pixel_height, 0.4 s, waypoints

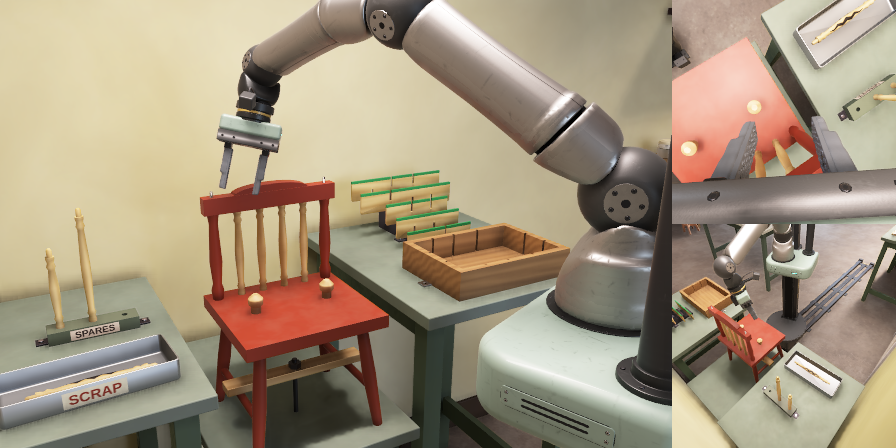R -179 286 1131, -20 94 -27, -98 -21 0, 50. Base. Camera 585, 0 30 95, 100 1 0

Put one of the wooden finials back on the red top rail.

R250213248522451499500 B500500500
